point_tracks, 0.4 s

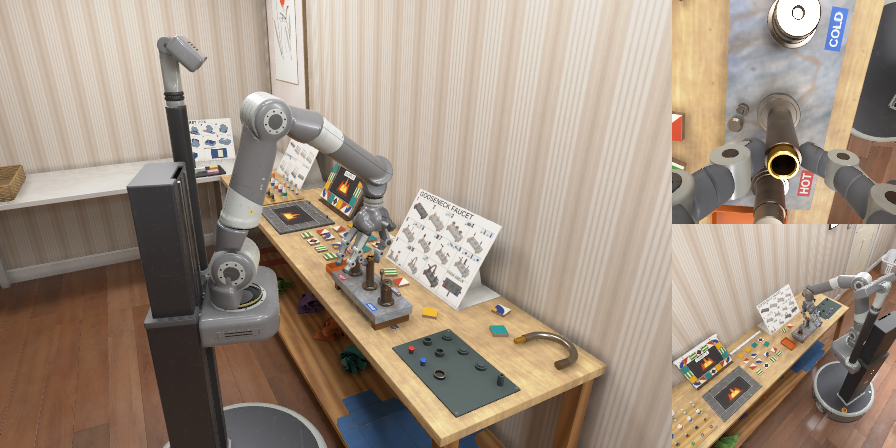R 107 107 1439, -3 93 37, -87 16 -47, 21, tips 0 -24 176, 30 105 172, 0 20 178, -30 94 176. Base. Camera 822, -1 -92 -39
0: (371.2, 221.5, 1.395)
1: (374.3, 255.7, 1.449)
2: (363.6, 258.2, 1.430)
3: (0.000, -0.024, 0.176)
4: (0.030, 0.105, 0.172)
5: (0.000, 0.020, 0.178)
6: (-0.030, 0.094, 0.176)
base: (0.000, 0.000, 0.000)

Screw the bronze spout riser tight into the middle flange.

0: (371.3, 221.6, 1.395)
1: (372.7, 256.3, 1.444)
2: (365.3, 257.5, 1.434)
3: (0.000, -0.006, 0.168)
4: (0.030, 0.108, 0.170)
5: (0.000, -0.007, 0.165)
